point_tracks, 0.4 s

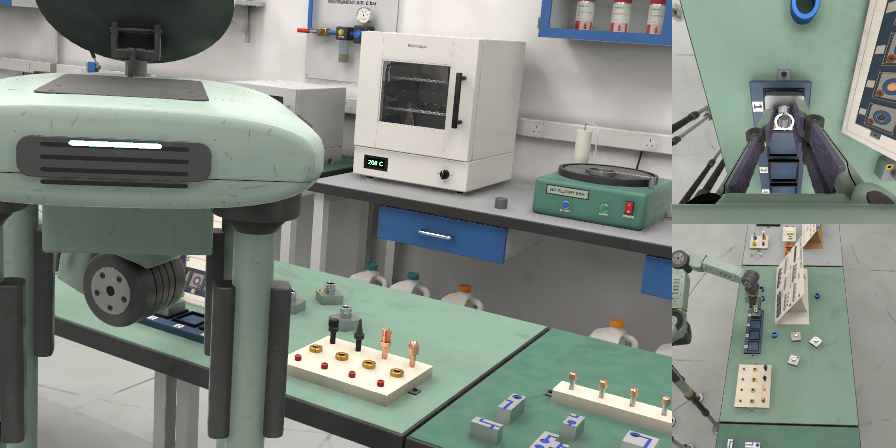R -328 126 1694, -7 97 22, 54 -15 83, 23. Base. Camera 584, 7 -97 -22
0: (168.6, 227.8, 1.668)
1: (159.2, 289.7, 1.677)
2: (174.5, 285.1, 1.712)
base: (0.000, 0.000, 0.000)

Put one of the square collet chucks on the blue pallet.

0: (168.3, 230.3, 1.669)
1: (160.7, 291.7, 1.682)
2: (172.7, 288.0, 1.709)
